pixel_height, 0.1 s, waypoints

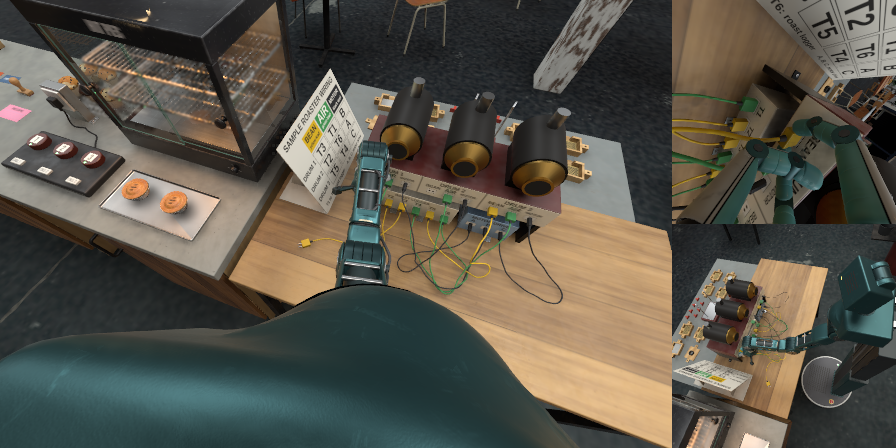R 113 703 558, 21 74 64, 27 -67 69, 31, tips 0 30 106, 18 10 150, -18 10 149. Base. Head 19 60. Camera 852, 0 87 50, 100 0 0

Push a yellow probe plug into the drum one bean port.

R371180150500501500486t500500499i502501499m498501499 B500500500
